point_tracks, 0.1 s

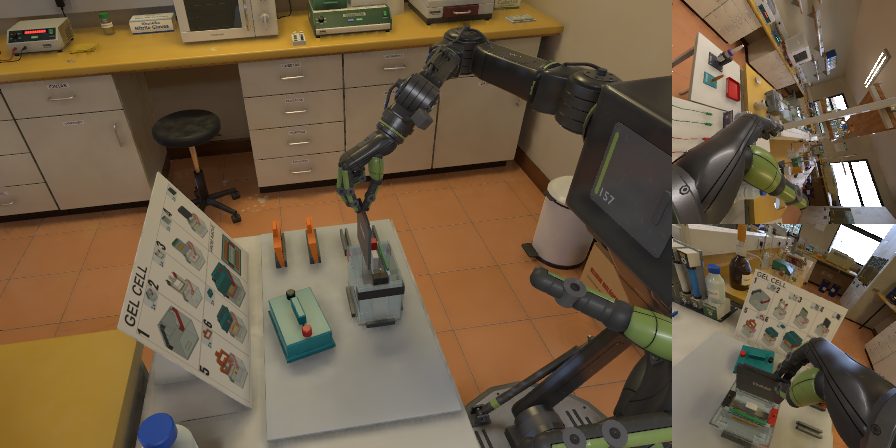R 47 -37 900, 1 94 35, -99 6 -11, 0, tips 15 39 124, 24 54 125, 6 54 125, -10 42 56, -22 42 51. L 146 92 327, -97 -22 6, 22 -83 51, 96, tips 15 12 123, 21 -106 124, 4 -106 125, -13 -107 122, -28 -104 102. Base. Camera 1586, -4 -78 -62
0: (360.2, 140.6, 0.858)
1: (365.2, 203.4, 0.901)
2: (354.7, 204.0, 0.899)
3: (0.015, 0.039, 0.124)
4: (0.024, 0.054, 0.125)
5: (0.006, 0.054, 0.125)
6: (-0.010, 0.042, 0.056)
7: (-0.022, 0.042, 0.051)
10: (724.1, 397.7, 0.321)
11: (545.6, 281.0, 0.357)
12: (547.6, 446.5, 0.298)
13: (0.015, 0.012, 0.123)
14: (0.021, -0.106, 0.124)
15: (0.004, -0.106, 0.125)
16: (-0.013, -0.107, 0.122)
17: (-0.028, -0.104, 0.102)
base: (0.000, 0.000, 0.000)

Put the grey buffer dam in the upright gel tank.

0: (359.2, 143.5, 0.862)
1: (364.8, 206.0, 0.905)
2: (354.2, 206.6, 0.903)
3: (0.018, 0.058, 0.117)
4: (0.022, 0.044, 0.121)
5: (0.005, 0.045, 0.120)
7: (-0.021, 0.041, 0.051)
10: (724.2, 397.7, 0.321)
11: (545.9, 280.9, 0.357)
12: (547.8, 446.3, 0.298)
